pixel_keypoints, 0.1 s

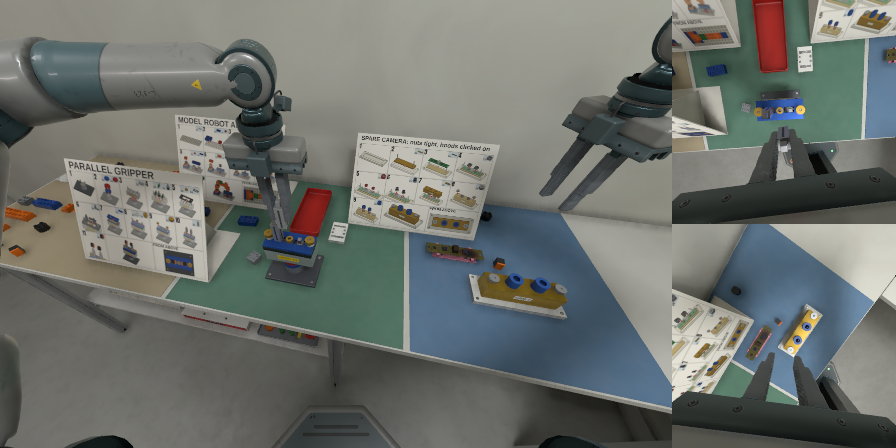R 439 -53 469, 0 69 72, 23 70 -68, 34. L -118 -23 508, 0 69 72, 99 10 -9, 19. Base. Head 0 46. Camera 608, 0 -69 -72

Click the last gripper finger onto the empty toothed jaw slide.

R769373500 L450398561462471552453468550 B500500500
